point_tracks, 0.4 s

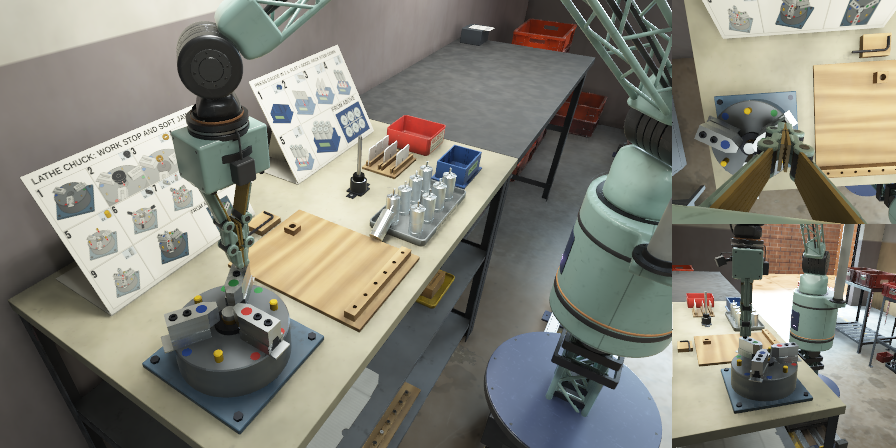R -173 52 852, 0 81 58, 71 -41 57, 0. Base. Camera 701, 1 -81 -58
0: (228.3, 195.0, 0.782)
1: (232.2, 255.1, 0.846)
2: (241.6, 250.1, 0.857)
base: (0.000, 0.000, 0.000)

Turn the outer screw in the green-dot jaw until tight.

0: (228.6, 194.5, 0.781)
1: (235.4, 255.8, 0.843)
2: (238.7, 248.6, 0.859)
